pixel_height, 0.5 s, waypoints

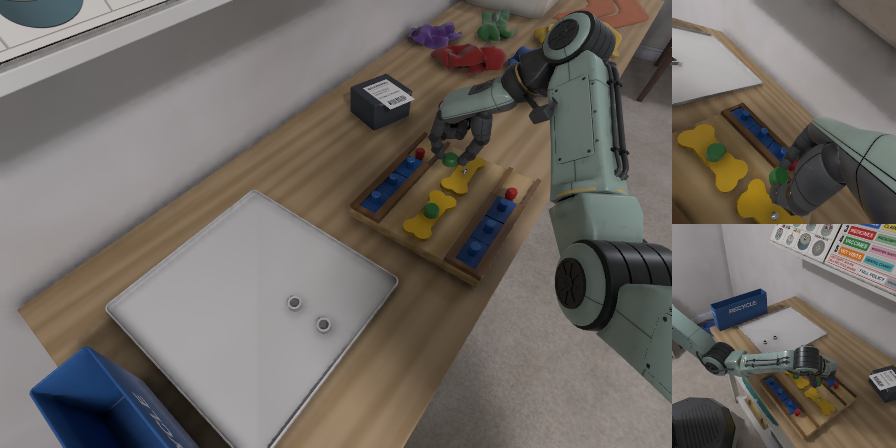R 219 475 556, 0 100 0, -88 0 47, 12, tips 19 35 148, 20 78 150, 8 54 76, -13 51 68. Base. Camera 573, -2 78 63, 100 3 0

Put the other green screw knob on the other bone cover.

R468155079501494500488t501509498i501490498m500499501r500500500 B500500500
